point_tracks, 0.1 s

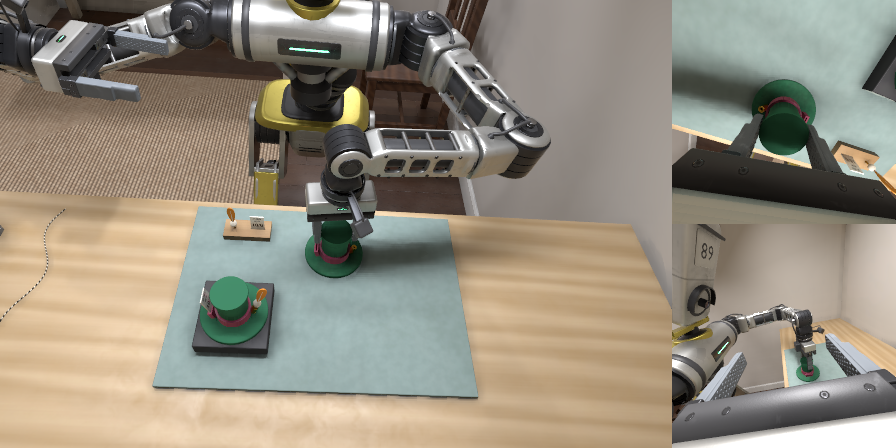R -268 -219 603, 99 14 7, -7 77 -64, 110. L 0 19 781, -7 59 81, -99 5 -13, 58. Base. Camera 1567, 7 -59 -81
0: (56.2, 53.0, 0.595)
1: (159.5, 44.2, 0.645)
2: (126.9, 93.7, 0.561)
10: (340.5, 190.8, 0.684)
11: (313.8, 234.6, 0.776)
12: (356.1, 232.2, 0.786)
base: (0.000, 0.000, 0.000)

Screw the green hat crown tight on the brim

0: (56.3, 53.0, 0.595)
1: (159.5, 44.2, 0.645)
2: (127.0, 93.7, 0.561)
10: (340.6, 190.1, 0.685)
11: (318.3, 227.0, 0.787)
12: (353.0, 239.3, 0.776)
